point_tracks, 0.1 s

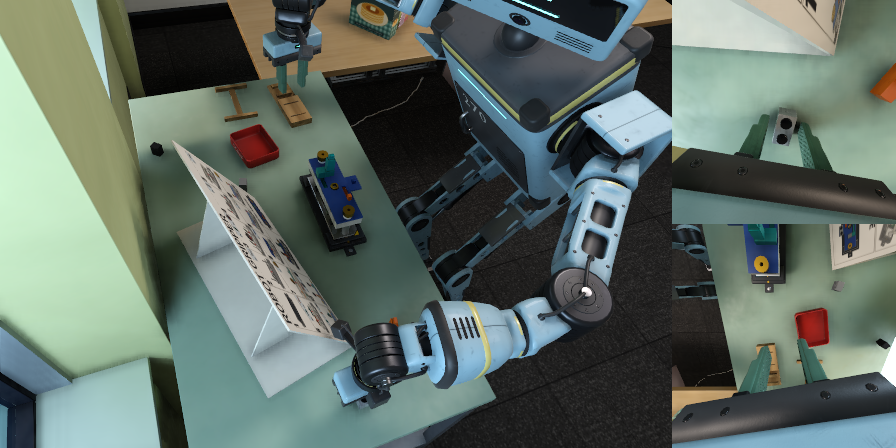R -96 -308 1010, -9 58 81, -83 40 -38, 37. L 46 308 839, -9 58 81, 91 -28 30, 40. Base. Camera 874, 9 -58 -81
0: (291.8, 32.3, 0.913)
1: (302.2, 78.7, 1.021)
2: (279.7, 86.2, 1.000)
10: (370.3, 371.6, 0.742)
11: (374.9, 386.0, 0.848)
12: (345.3, 399.0, 0.830)
base: (0.000, 0.000, 0.000)

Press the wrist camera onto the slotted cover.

0: (291.7, 32.3, 0.913)
1: (302.1, 78.7, 1.021)
2: (279.6, 86.2, 1.000)
10: (370.5, 371.4, 0.742)
11: (375.0, 385.9, 0.849)
12: (345.4, 398.8, 0.831)
